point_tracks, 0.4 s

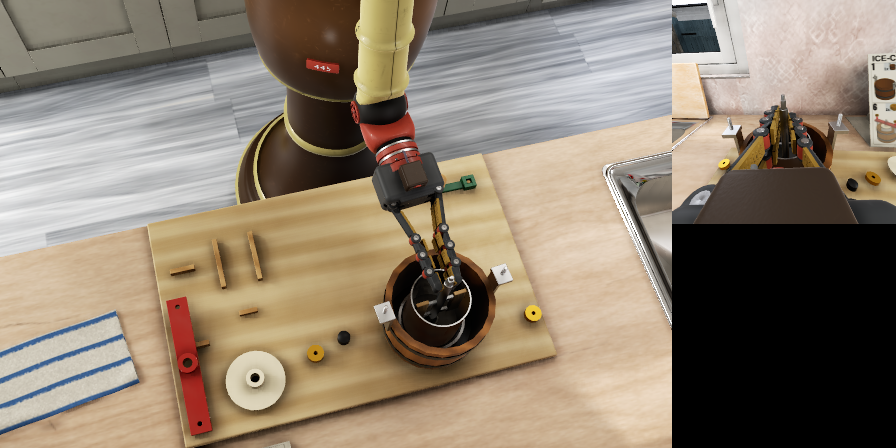R 152 75 1106, 31 91 -26, -95 28 -17, 12. Base. Camera 2141, 4 -41 -91
0: (413.4, 199.0, 1.137)
1: (452.3, 272.0, 1.109)
2: (431.4, 278.6, 1.103)
base: (0.000, 0.000, 0.000)

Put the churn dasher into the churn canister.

0: (412.2, 203.1, 1.150)
1: (446.7, 276.7, 1.121)
2: (433.9, 280.7, 1.118)
